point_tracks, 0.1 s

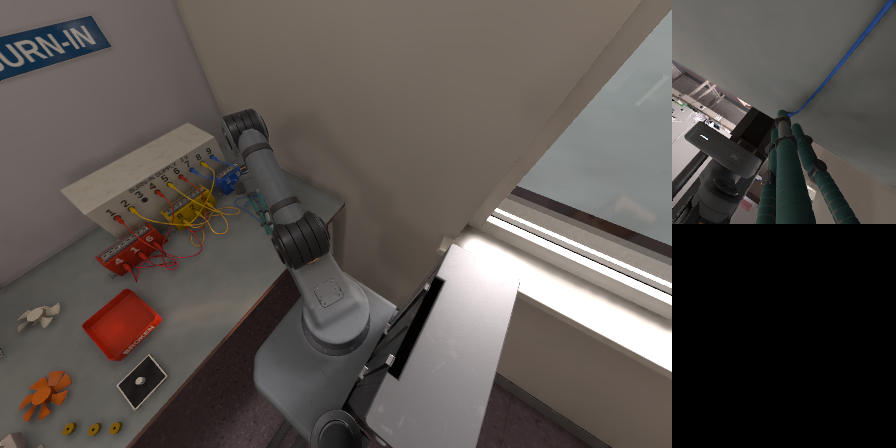R -219 20 818, 30 94 16, -26 -7 96, 24. Base. Camera 726, 0 -58 -82
0: (259.7, 195.5, 0.800)
1: (271.9, 229.3, 0.797)
2: (271.8, 228.0, 0.839)
base: (0.000, 0.000, 0.000)

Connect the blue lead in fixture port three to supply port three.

0: (263.4, 200.4, 0.803)
1: (275.4, 234.0, 0.795)
2: (275.3, 233.1, 0.837)
